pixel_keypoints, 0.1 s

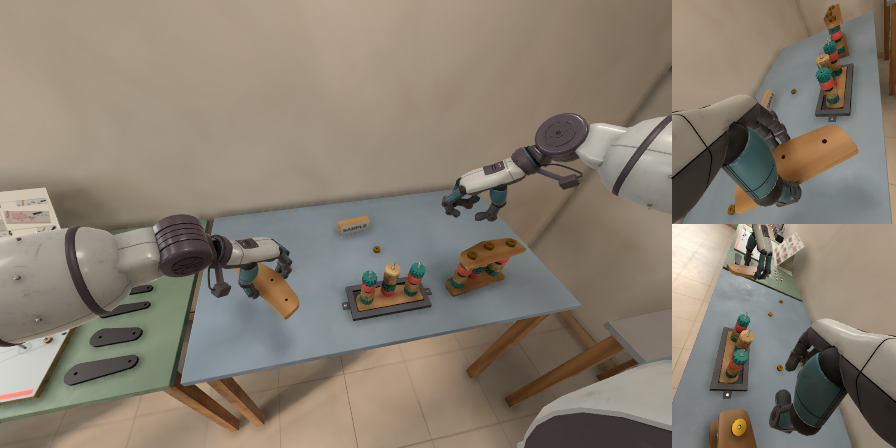R 339 -17 691, 0 72 69, -97 -18 18, 19, tips 24 30 133, 25 86 135, 9 54 92. L -167 140 661, 2 70 71, -66 54 -52, 63, tips 21 -14 153, 34 -97 155, 9 -97 155. Camera 1528, 0 -72 -70

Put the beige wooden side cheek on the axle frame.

R646431501636491501620487501t500500500i500500500m500499501 L450521487448584491465555487t501477498i499510499m500510498
